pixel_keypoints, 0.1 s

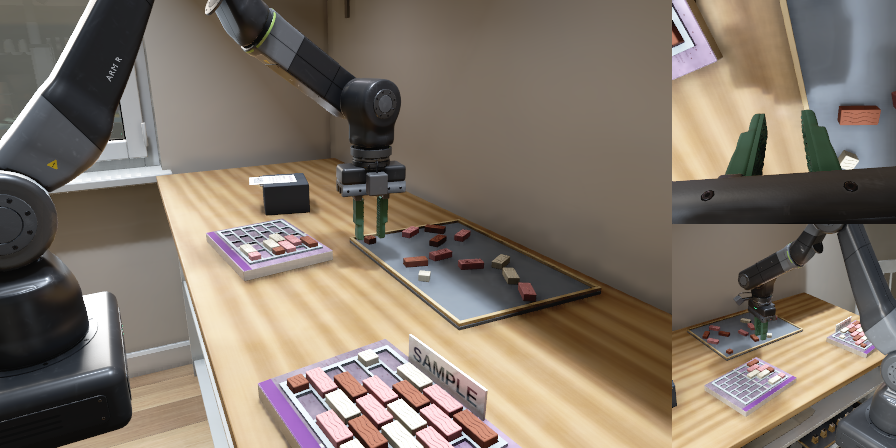R 61 13 879, 1 95 33, 97 -9 22, 28. Base. Camera 370, -2 -95 -32

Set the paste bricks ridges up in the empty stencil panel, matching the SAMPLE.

R563413473548517475575514472 B500500500
